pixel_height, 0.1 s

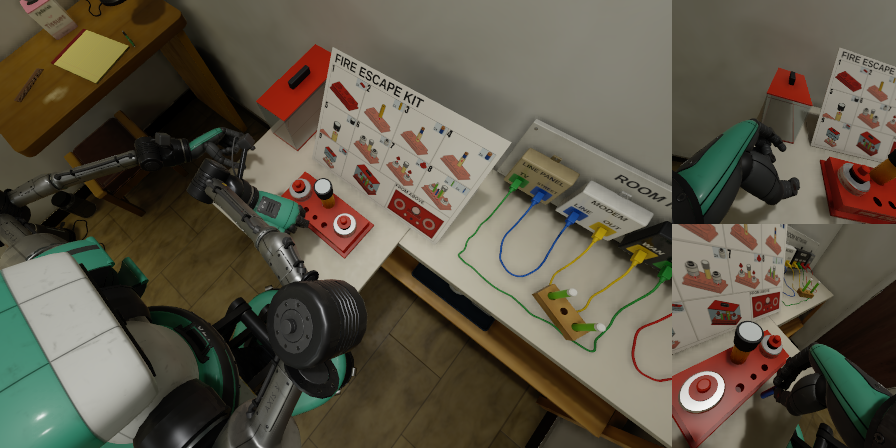R -183 642 242, 1 100 9, 94 2 -35, 1, tips 15 38 124, 24 53 125, 7 55 125, -10 43 56, -22 42 51. L -330 659 434, 75 61 -26, -33 1 -94, 28, tips 15 -17 124, 15 -76 125, 6 -43 74, -10 -40 66, -21 -39 59. Base. Camera 754, -12 94 33, 99 13 0

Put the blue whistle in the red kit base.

R296216111499499500499t500506498i500499500m500494497r500501500l500500500 L245155095500500500499t500499500i500499500m500500501r500501500l500500500 B500500500
